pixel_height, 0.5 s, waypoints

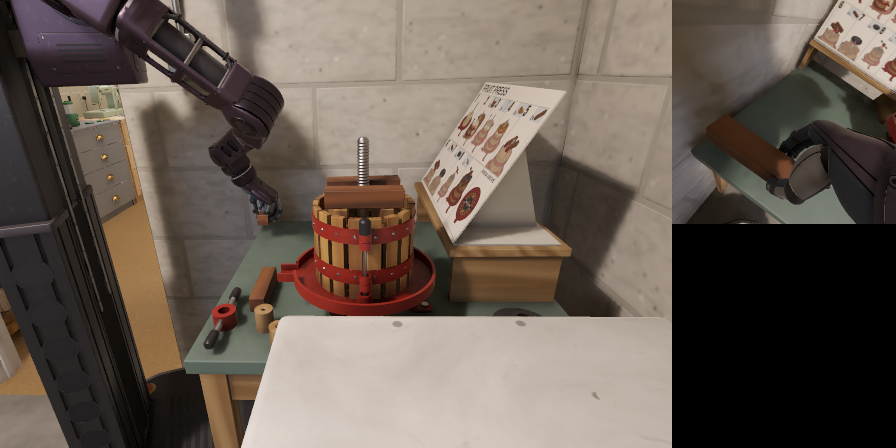R -202 358 957, -17 96 21, 99 17 0, 25, tips 13 21 104, 19 58 105, 5 58 105, -8 35 48, -18 35 43. Base. Camera 423, -1 38 93, 100 3 0

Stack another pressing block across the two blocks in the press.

R273194144511495503485t503526490i499486496m500487495r500501499l500501499 B500500500
